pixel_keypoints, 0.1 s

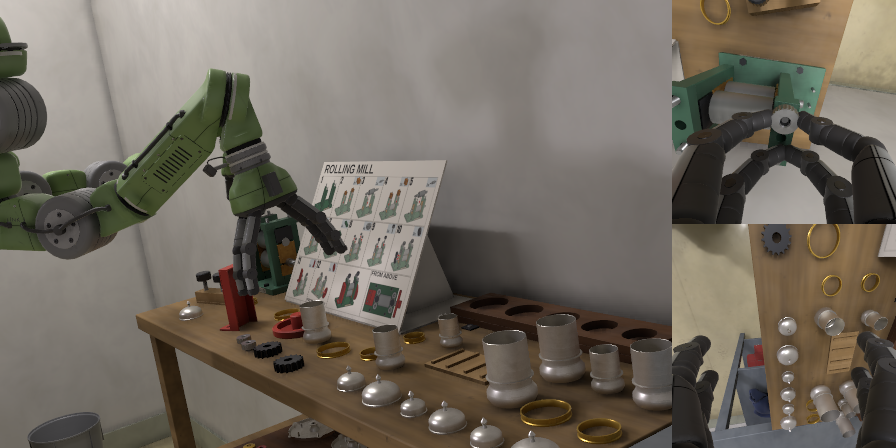R -63 59 1230, 37 93 10, 81 -37 46, 126, tips 18 -74 147, 18 74 147, -18 74 147, -18 -74 147. L -187 -28 1955, 25 94 22, -60 -3 80, 16, tips 18 16 145, 18 -16 146, -18 -3 146, -18 6 146. Base. Camera 430, -17 -97 -16

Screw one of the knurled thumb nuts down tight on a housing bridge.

R424444500411591500496531500i500500500m500500500r500500500 L403404499417479494418481498t500468482i500546468m500544461r500457464 B500500500
